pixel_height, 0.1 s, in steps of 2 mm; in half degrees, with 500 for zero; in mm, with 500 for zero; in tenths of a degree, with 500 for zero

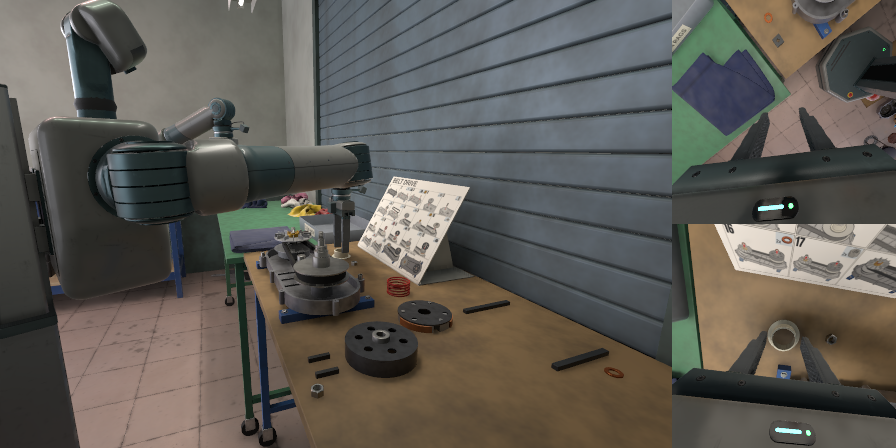R 17 331 1150, 0 100 0, 35 0 -94, 63. L -388 123 1224, 0 100 0, -17 0 -99, 56. Base. Camera 1188, 0 21 98, 100 1 0

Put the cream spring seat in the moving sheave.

R340249422500500500500 L227184533 B500500500
